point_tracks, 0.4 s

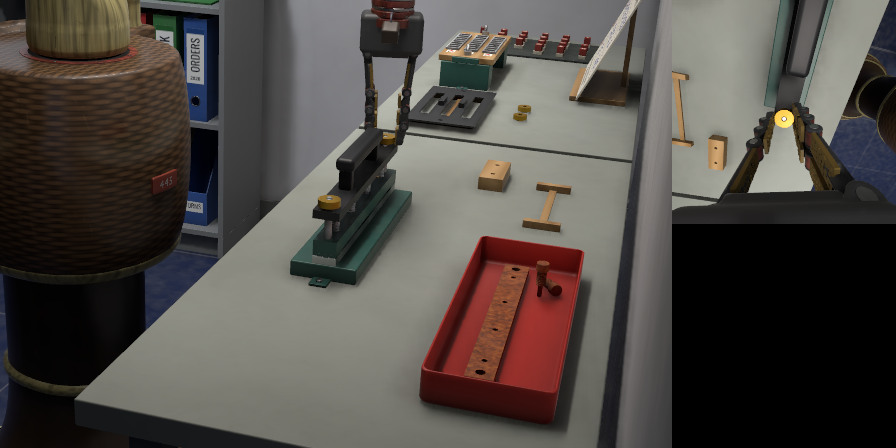R 77 -143 1624, -4 93 36, -100 -5 2, 27. Base. Camera 574, 5 -93 -36
0: (389.5, 51.5, 1.581)
1: (400.6, 130.1, 1.624)
2: (369.7, 128.7, 1.625)
base: (0.000, 0.000, 0.000)

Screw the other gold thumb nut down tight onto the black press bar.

0: (389.3, 52.0, 1.582)
1: (392.2, 133.2, 1.609)
2: (377.4, 126.6, 1.640)
